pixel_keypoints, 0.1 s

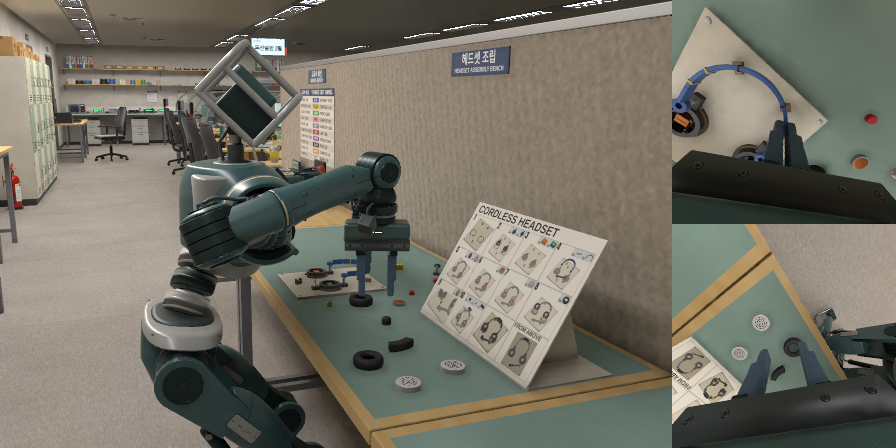R 71 113 1089, 0 98 21, -100 -1 4, 39. L 77 122 1686, 0 98 21, 74 14 -66, 5. Base. Camera 517, 0 -98 -21

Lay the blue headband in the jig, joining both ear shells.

L527504500529568502525567499 B500500500
